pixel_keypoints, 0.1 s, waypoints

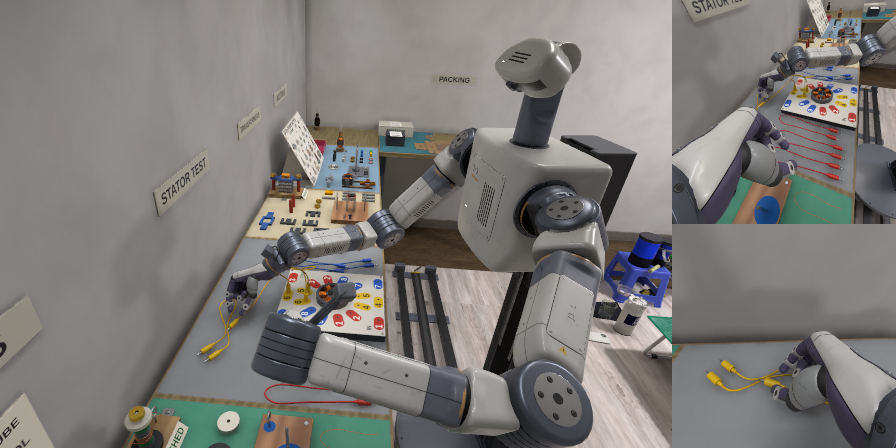R -265 227 1022, -26 96 -12, -92 -21 32, 9, tips 15 29 125, 15 64 125, 6 43 74, -10 40 66, -21 39 59. L -36 219 672, 38 63 68, 58 41 -70, 8, tips 15 -30 125, 15 -63 125, 6 -43 74, -10 -40 66, -22 -39 60. Base. Camera 744, 3 -88 -48

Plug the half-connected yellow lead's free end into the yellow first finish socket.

R413562501406629499395624502t500499499i500501501m501501499r500500500l500499499 L447637500484693497474675503t501500500i500499500m500500500r500499500l501500500 B500500500
